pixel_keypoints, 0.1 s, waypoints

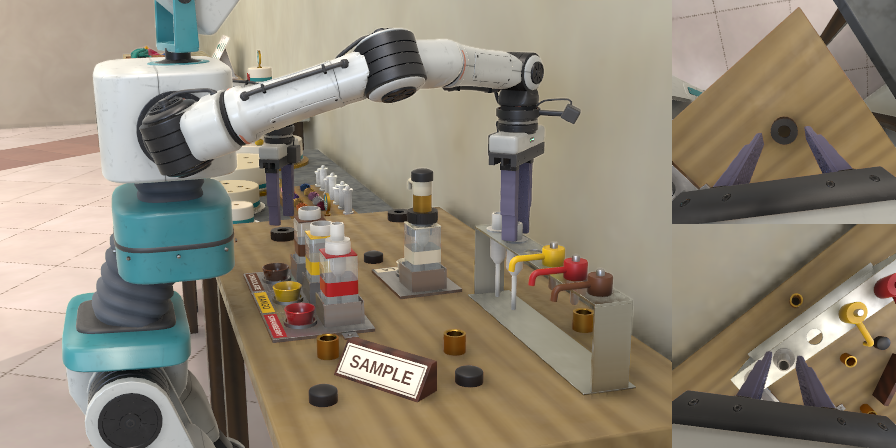R 297 9 1494, 3 97 25, -53 23 -82, 44. L -121 -20 2023, 3 97 25, 29 -25 92, 76. Base. Camera 1364, -3 -97 -25

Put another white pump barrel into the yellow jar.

R679400500680504489674509511 L443407500
